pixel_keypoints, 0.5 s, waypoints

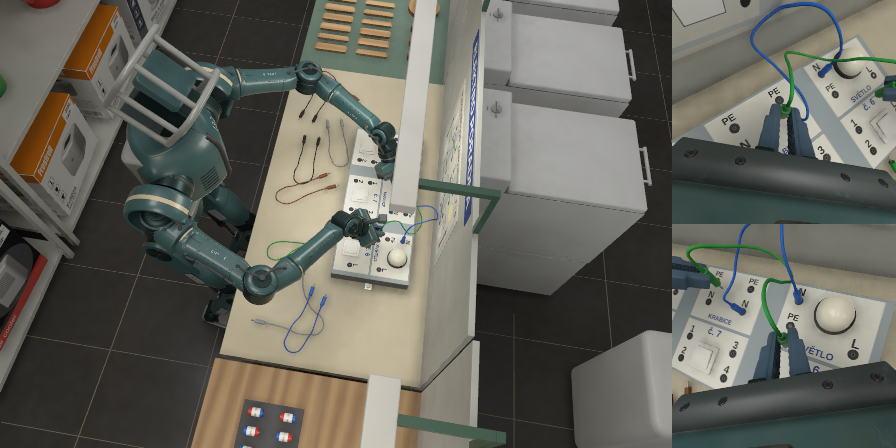R 137 23 1630, 55 12 83, 35 87 -35, 11. L 214 -104 1703, 32 85 42, -81 48 -35, 11. Base. Camera 1572, 3 -47 -88

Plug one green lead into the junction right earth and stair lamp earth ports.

R525506526545508519548516521 L553417518564468513569463510 B500500500
